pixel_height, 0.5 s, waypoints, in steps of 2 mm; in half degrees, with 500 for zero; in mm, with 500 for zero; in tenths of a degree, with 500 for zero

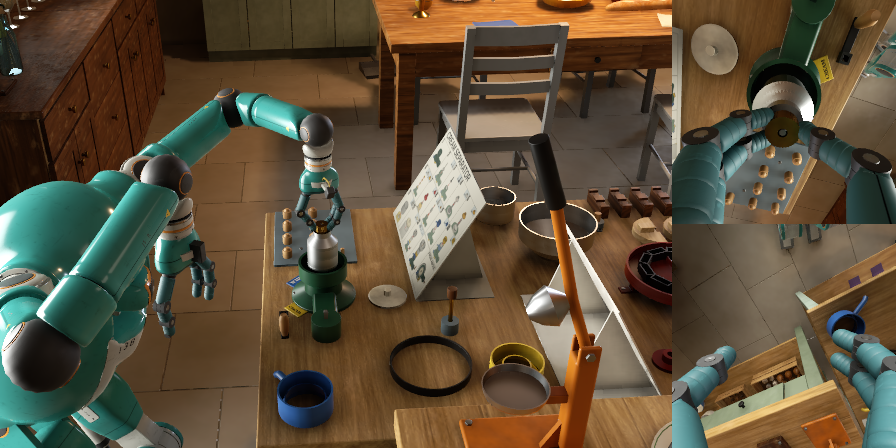R -252 757 1016, 1 100 1, 37 -1 93, 86, tips 0 -53 145, 12 51 147, -12 51 147. L -50 926 1561, 1 100 0, -95 1 -30, 19, tips 0 19 145, 12 -17 146, -12 -17 146. Base. Camera 1871, -1 51 86, 100 2 0

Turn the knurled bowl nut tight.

R185307557500500500501t500500500i500501500m500500500 L320222472499605500485t500473486i500523490m500522491 B500500500
